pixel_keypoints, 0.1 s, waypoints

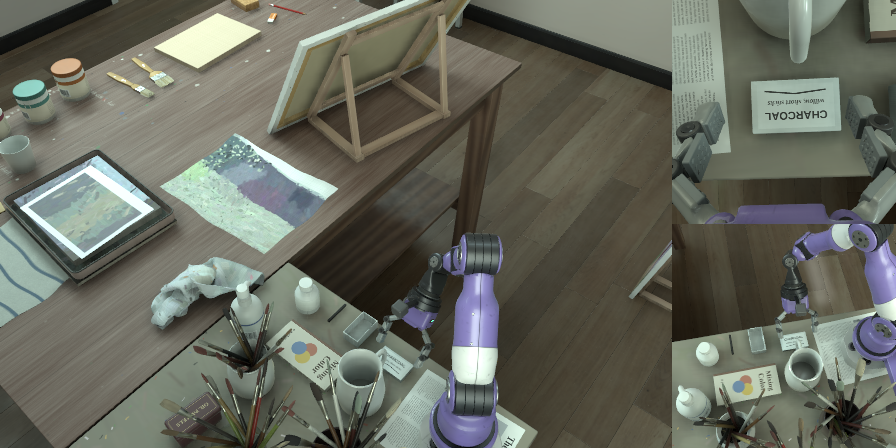R 125 263 1262, -39 89 22, -75 -45 48, 82. Camera 1142, -3 -69 -72

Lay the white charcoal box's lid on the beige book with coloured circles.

R584618505580714505540673505
